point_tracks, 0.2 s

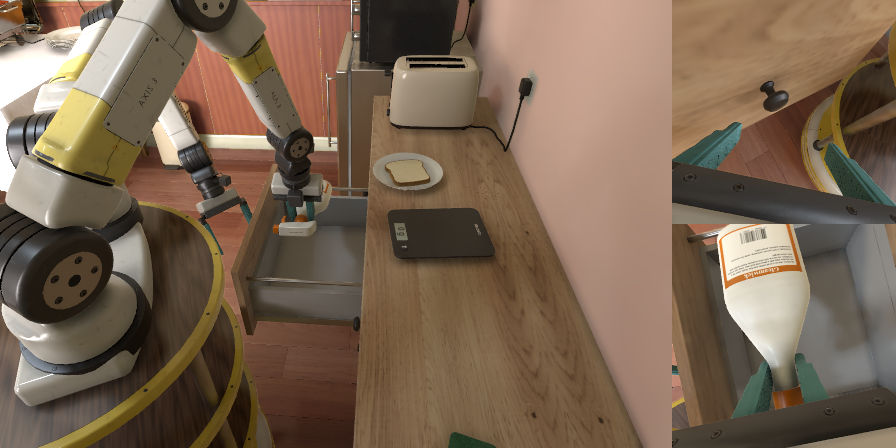R -82 -10 1063, 4 62 78, 100 4 -9, 30. L -282 50 1223, 40 90 20, -74 44 -51, 110. Camera 1453, -2 -77 -63
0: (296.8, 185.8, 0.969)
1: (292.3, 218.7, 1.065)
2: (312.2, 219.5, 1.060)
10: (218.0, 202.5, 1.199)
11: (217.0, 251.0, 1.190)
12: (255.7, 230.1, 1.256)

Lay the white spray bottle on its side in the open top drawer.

0: (299.8, 204.9, 1.001)
1: (301.0, 234.3, 1.098)
2: (309.0, 234.7, 1.096)
10: (217.9, 202.5, 1.199)
11: (216.9, 251.0, 1.190)
12: (255.6, 230.1, 1.256)
